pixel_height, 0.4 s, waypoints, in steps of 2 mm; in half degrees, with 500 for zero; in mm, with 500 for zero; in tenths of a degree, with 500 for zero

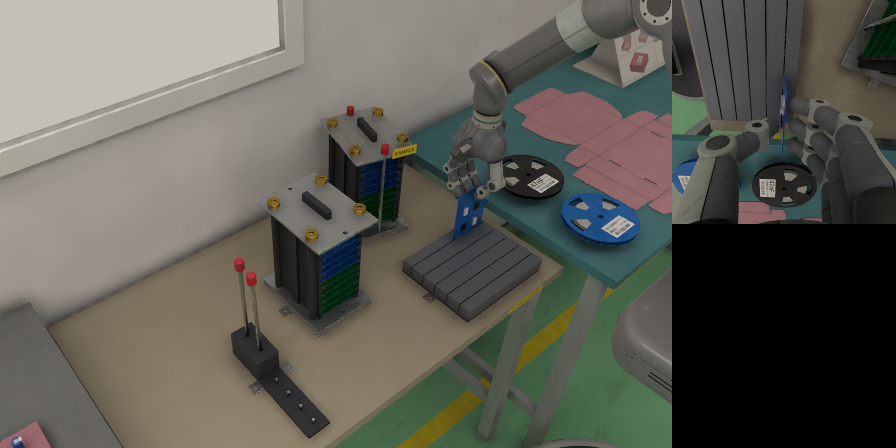R 324 899 1153, 1 100 0, -64 1 77, 11, tips 0 -18 176, 30 16 178, 0 16 178, -30 16 178. Base. Camera 1826, 1 66 75, 100 -1 0

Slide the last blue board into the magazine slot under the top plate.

R473187463500500500491t500504501i500494500m500494500r500496501 B500500500
